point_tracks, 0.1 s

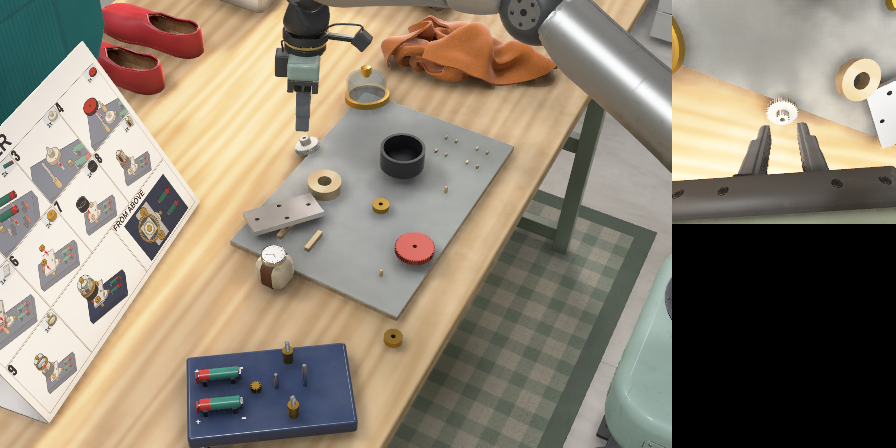R -53 -170 1490, -5 80 59, -2 59 -81, 28. Base. Camera 1027, 0 -69 -73
0: (304.2, 47.5, 1.419)
1: (302.7, 109.0, 1.509)
2: (301.2, 124.0, 1.471)
base: (0.000, 0.000, 0.000)

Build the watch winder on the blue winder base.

0: (304.2, 50.1, 1.421)
1: (302.7, 111.3, 1.512)
2: (301.2, 126.3, 1.473)
